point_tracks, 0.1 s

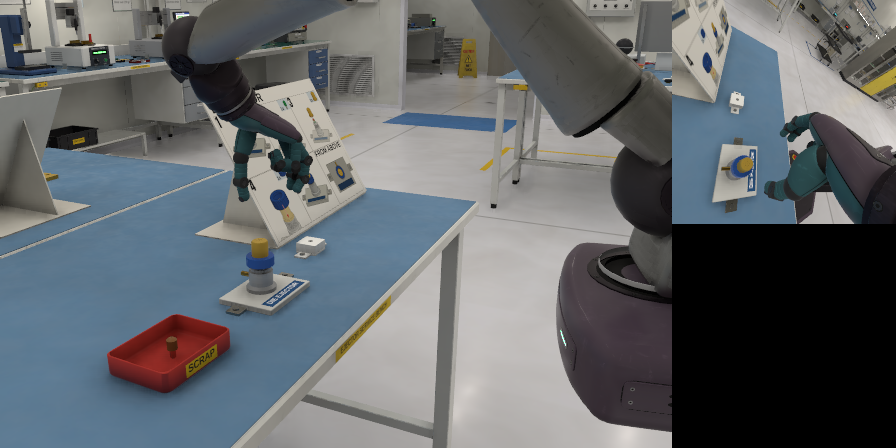R -98 -54 977, 1 95 33, 81 -20 56, 70, tips 15 4 124, 24 89 126, 6 89 125, -10 40 65, -22 39 59. Base. Camera 444, -1 -95 -32
0: (265.8, 105.1, 0.938)
1: (242.0, 191.5, 0.952)
2: (294.6, 181.5, 1.002)
3: (0.015, 0.004, 0.124)
4: (0.024, 0.089, 0.126)
5: (0.006, 0.089, 0.125)
6: (-0.010, 0.040, 0.065)
7: (-0.022, 0.039, 0.059)
base: (0.000, 0.000, 0.000)

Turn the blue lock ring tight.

0: (294.3, 99.7, 0.906)
1: (283.4, 192.2, 0.906)
2: (309.5, 176.0, 0.986)
7: (-0.022, 0.039, 0.060)
